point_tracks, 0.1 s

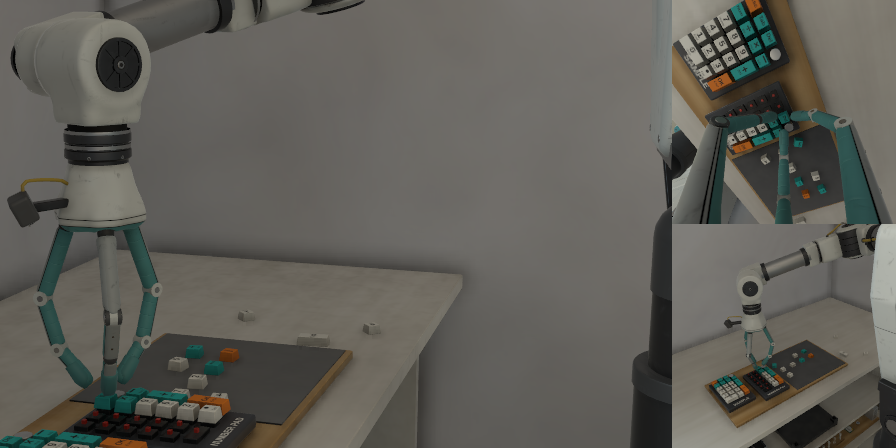R -216 142 1000, -1 98 19, -34 -18 92, 25, tips 0 -19 200, 17 9 200, -16 9 200. Base. Camera 399, 1 -98 -20
0: (100.4, 249.8, 0.977)
1: (107.9, 382.5, 0.979)
2: (101.1, 367.4, 1.020)
3: (0.000, -0.019, 0.200)
4: (0.017, 0.009, 0.200)
5: (-0.016, 0.009, 0.200)
base: (0.000, 0.000, 0.000)

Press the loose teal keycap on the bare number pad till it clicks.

0: (101.1, 250.4, 0.977)
1: (107.7, 381.2, 0.984)
2: (102.6, 369.8, 1.015)
3: (0.000, -0.014, 0.200)
4: (0.012, 0.006, 0.200)
5: (-0.011, 0.006, 0.200)
